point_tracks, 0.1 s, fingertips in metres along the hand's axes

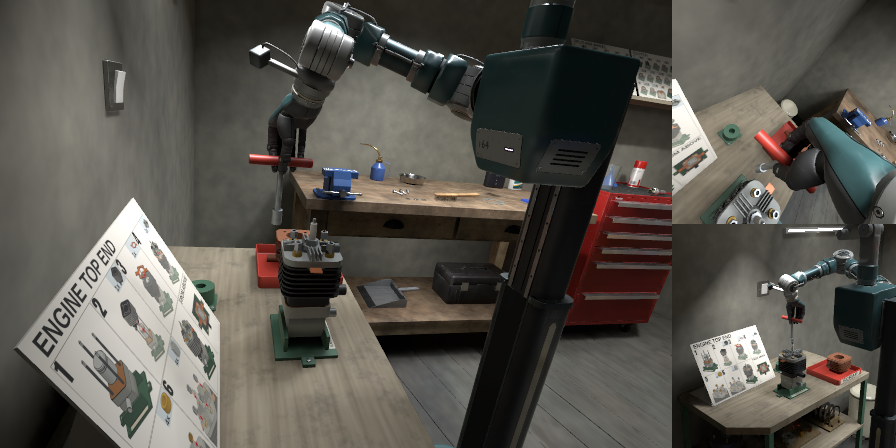R -105 -110 720, -12 97 23, -51 -26 82, 4, tips 16 36 124, 21 56 125, 4 55 125, -13 50 121, -27 52 109. Base. Camera 1265, 12 -95 -30
0: (285.3, 98.9, 0.692)
1: (281.9, 165.8, 0.710)
2: (276.9, 164.1, 0.730)
3 thumb: (0.016, 0.036, 0.124)
4 index: (0.021, 0.056, 0.125)
5 middle: (0.004, 0.055, 0.125)
6 ring: (-0.013, 0.050, 0.121)
7 little: (-0.027, 0.052, 0.109)
base: (0.000, 0.000, 0.000)

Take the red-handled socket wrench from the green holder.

0: (311.5, 95.3, 0.687)
1: (304.8, 162.5, 0.705)
2: (302.7, 161.3, 0.723)
3 thumb: (0.016, 0.048, 0.121)
4 index: (0.020, 0.050, 0.123)
5 middle: (0.004, 0.053, 0.124)
6 ring: (-0.012, 0.049, 0.121)
